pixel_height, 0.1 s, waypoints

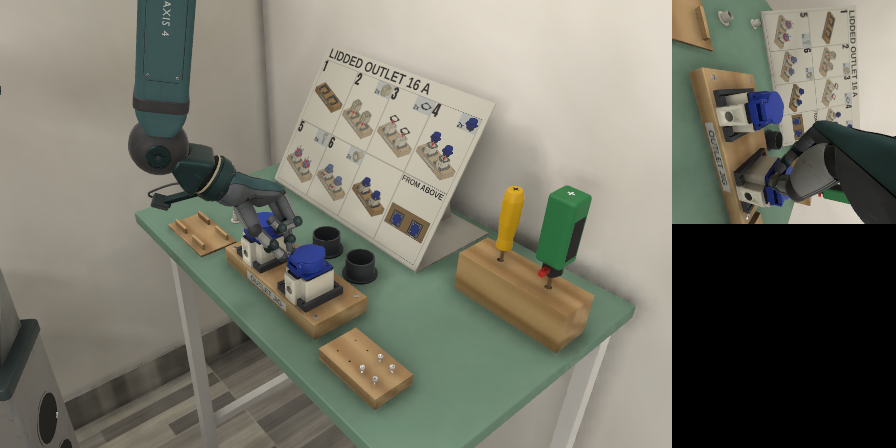R -72 508 726, 46 81 -37, 62 0 78, 0, tips 15 37 124, 16 56 126, 7 44 72. Base. Camera 608, 0 54 84, 100 -1 0

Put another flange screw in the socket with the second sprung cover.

R285249099499499501501t500500500i500499499m500500500 B500500500
